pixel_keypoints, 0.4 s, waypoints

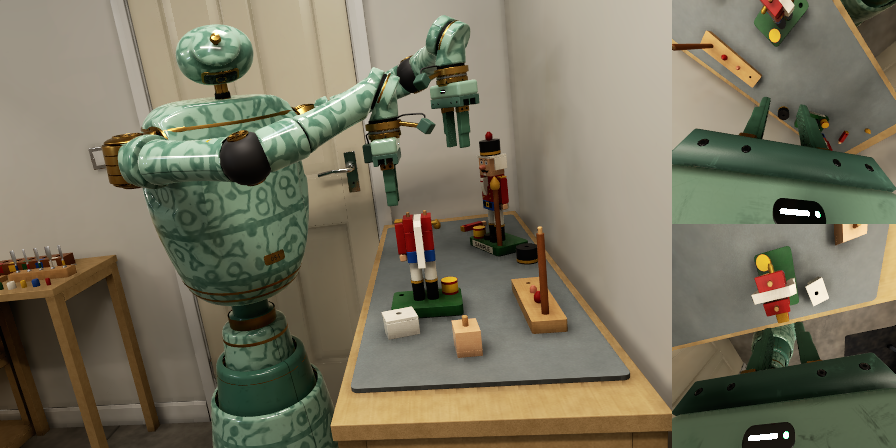R 114 -53 1016, 15 96 23, -18 25 -95, 30. L 259 -175 1075, 15 96 23, -34 -17 93, 38. Base. Camera 1255, -15 -96 -23

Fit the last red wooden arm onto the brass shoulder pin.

R548371500556456501555464501 L614289501612375501628376501 B513499550
